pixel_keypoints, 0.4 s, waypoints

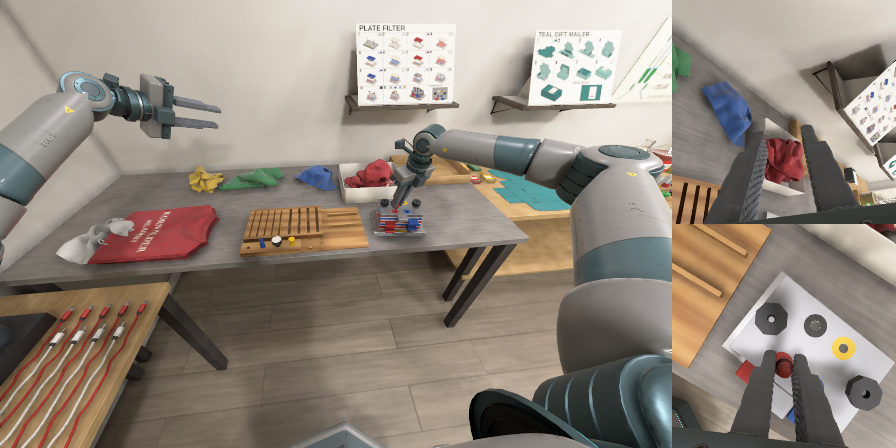R 223 -76 817, -12 58 80, 88 -32 37, 16. L -355 -310 650, 52 -24 82, 44 -75 -50, 34. Base. Head -18 41. Camera 609, 0 -75 -66

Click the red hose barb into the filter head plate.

R571431499557469502562466497 L331329500 B500500500
